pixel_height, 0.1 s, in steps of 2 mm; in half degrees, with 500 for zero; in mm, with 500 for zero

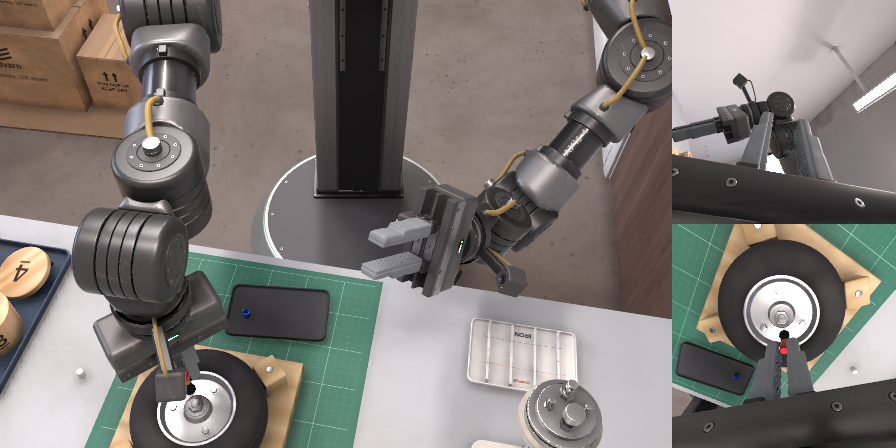R -168 649 321, 1 100 0, -84 1 -54, 8. L 39 534 389, -68 -49 -55, 21 -85 49, 24. Camera 1554, -1 78 62, 100 1 0

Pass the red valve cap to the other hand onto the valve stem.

R182370452500511500515 L379253510
